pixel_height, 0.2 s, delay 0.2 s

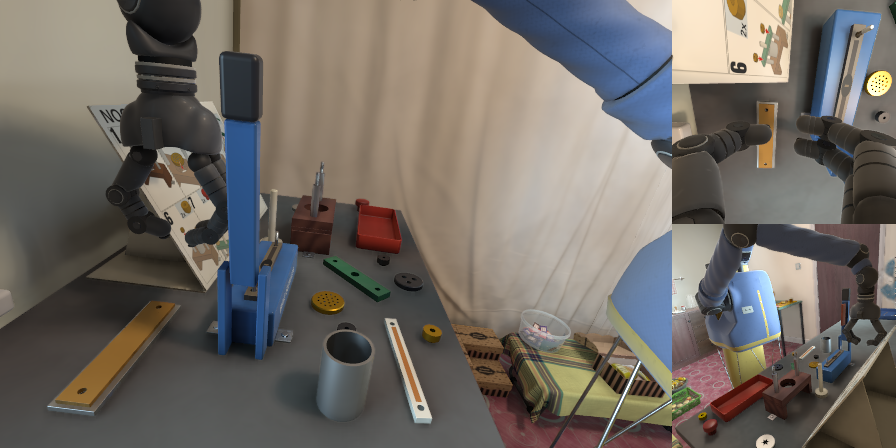R -180 196 404, 3 100 1, 100 -3 -4, 27, tips 0 -26 158, 15 23 159, -15 23 159. Base. Camera 316, 4 36 93, 99 -12 0

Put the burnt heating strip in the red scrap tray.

R246223120499500498495t500503500i500498500m500497500 B500500500
